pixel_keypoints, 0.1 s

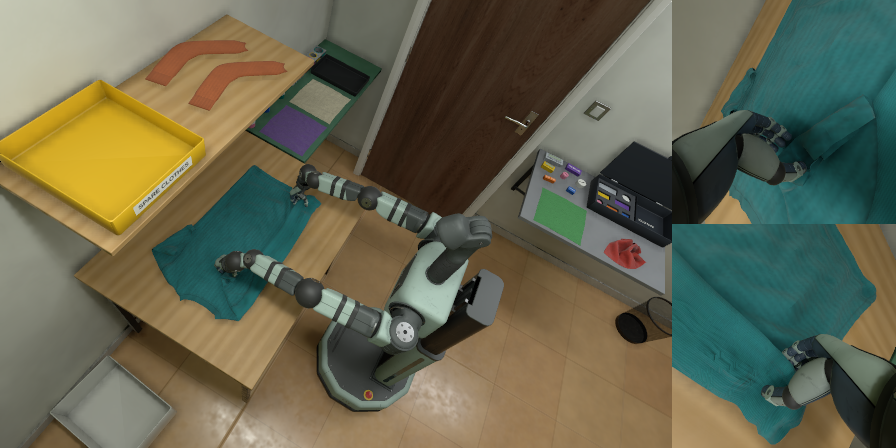R -151 -87 1698, 27 70 66, -84 -16 52, 37, tips 13 16 104, 18 65 106, 3 66 106, -10 63 103. L -402 179 1460, -3 64 77, 76 51 -39, 34, tips 13 -16 104, 18 -62 105, 3 -62 105, -10 -63 102. Base. Camera 1429, 20 -51 -83

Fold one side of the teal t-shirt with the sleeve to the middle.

R457433489470466493457461494t500497500i500504500m500503501r500503500 L387540486397574488385559489t500501500i500498500m500498500r500499500 B500500500
